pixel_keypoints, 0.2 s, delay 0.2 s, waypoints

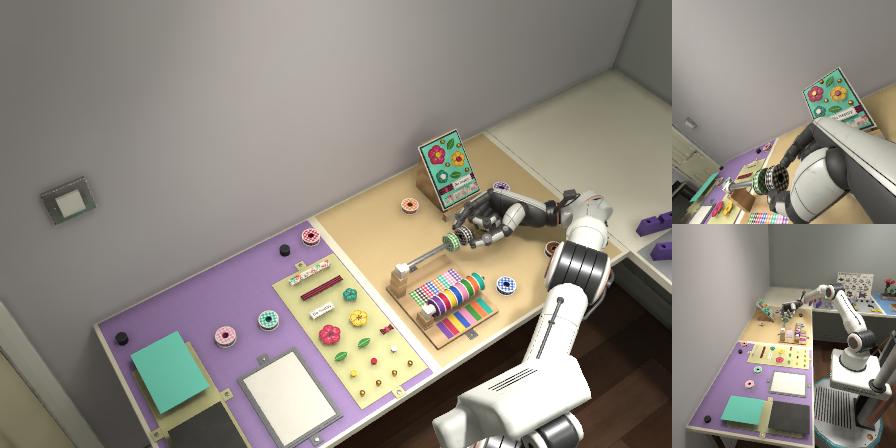R 317 21 1606, -81 58 -12, -54 -64 54, 24, tips 21 35 176, 21 97 178, 9 64 89, -14 61 79, -31 60 72. Base. Camera 2147, 0 -64 -77

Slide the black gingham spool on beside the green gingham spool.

R666470498632519500624507495t500509498i501491498m500500500r500500500l501499501 B500500500
